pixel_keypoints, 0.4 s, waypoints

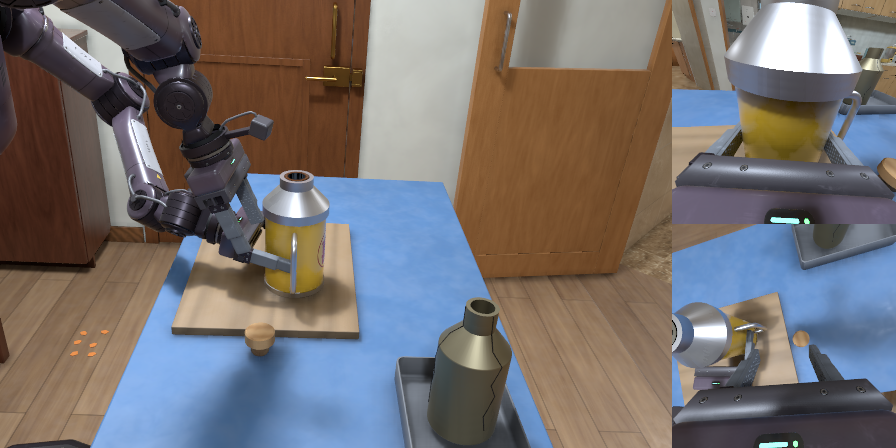R -128 8 882, 33 82 46, -12 52 -84, 70. L -72 45 1063, 95 30 -3, -17 44 -88, 102. Base. Camera 613, 5 -89 -46

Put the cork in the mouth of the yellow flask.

R360528499405584510414636511 L394506499451561503466515495 B500500500
